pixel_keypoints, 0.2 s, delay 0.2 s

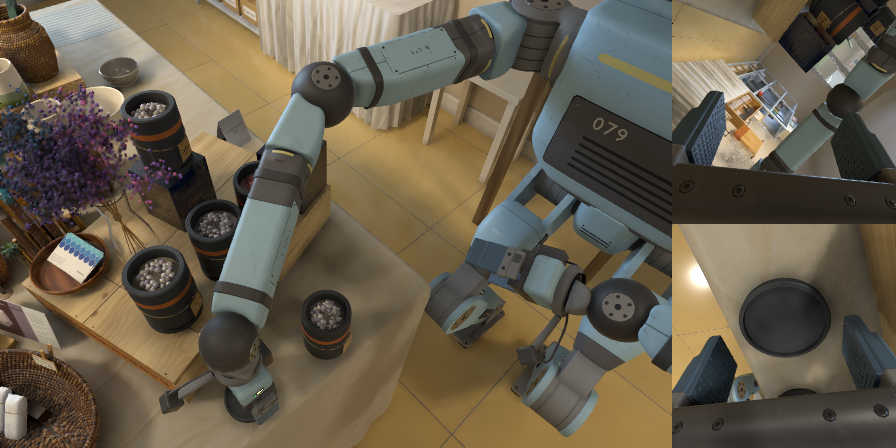R -142 263 701, -2 63 77, -67 -59 46, 94. L 229 59 646, -70 -26 67, -57 -36 -74, 94. Camera 1515, 2 -63 -78

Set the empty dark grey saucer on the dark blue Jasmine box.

R403710540 L737602500639540500663573500
